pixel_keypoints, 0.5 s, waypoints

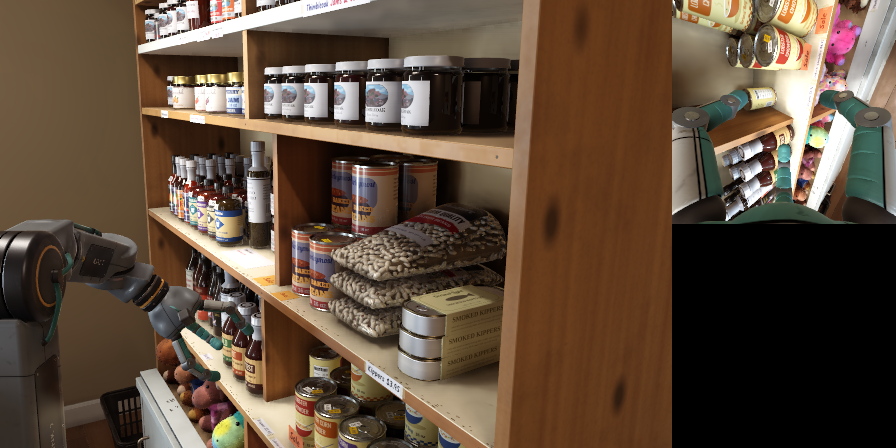R -196 220 1067, 69 64 35, -72 67 19, 90, tips 0 -54 147, 46 26 147, -46 27 147. Camera 622, 0 -98 -21

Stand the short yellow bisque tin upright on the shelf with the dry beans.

R353681520420661562398751525i500500500m500500500
